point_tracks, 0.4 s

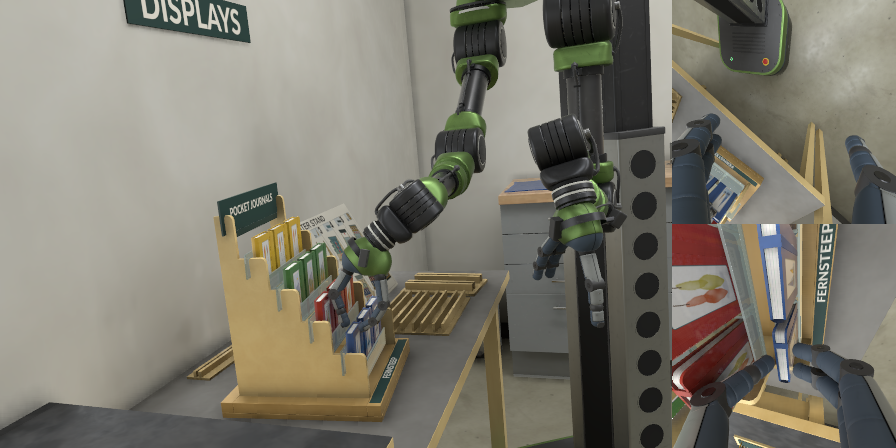R 36 176 1099, -18 98 0, 96 17 -22, 18, tips 0 -19 145, 12 17 146, -12 16 145. L 367 108 954, 5 91 41, 22 39 -90, 126, tips 0 75 145, 12 -74 147, -12 -74 147. Base. Camera 504, -11 -98 -16
0: (366.6, 255.0, 1.098)
1: (344.6, 317.8, 1.103)
2: (365.1, 322.2, 1.094)
3: (0.000, -0.019, 0.145)
4: (0.012, 0.017, 0.146)
5: (-0.012, 0.016, 0.145)
10: (576.1, 221.8, 0.906)
11: (596.2, 315.5, 0.889)
12: (543.4, 270.1, 1.020)
13: (0.000, 0.075, 0.145)
14: (0.012, -0.074, 0.147)
15: (-0.012, -0.074, 0.147)
base: (0.000, 0.000, 0.000)

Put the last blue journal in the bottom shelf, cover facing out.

0: (391.4, 220.7, 1.077)
1: (367.4, 284.5, 1.082)
2: (390.3, 289.4, 1.073)
3: (0.000, -0.020, 0.145)
4: (0.012, 0.018, 0.146)
5: (-0.012, 0.018, 0.146)
10: (576.2, 221.7, 0.906)
11: (596.3, 315.4, 0.889)
12: (543.5, 270.1, 1.020)
